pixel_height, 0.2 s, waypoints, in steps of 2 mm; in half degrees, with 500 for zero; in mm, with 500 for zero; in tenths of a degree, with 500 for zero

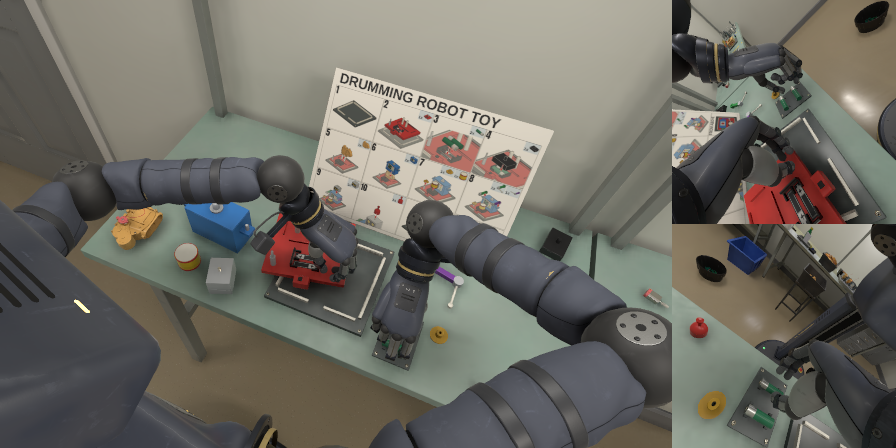R 149 737 306, 0 100 0, -35 0 -94, 26, tips 15 26 124, 24 67 125, 6 67 126, -10 40 66, -22 39 59. L 23 723 431, -5 100 7, -93 -7 37, 6, tips 15 -37 125, 24 -60 125, 7 -57 126, -10 -40 66, -21 -39 60. Base. Camera 1591, 4 80 60, 100 -5 0

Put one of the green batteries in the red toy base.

R400338427500500500499t500500500i500500500m500500500r500500500l500500500 L328269434500500500494t500494500i500505500m500506500r500500500l500500500 B500500500
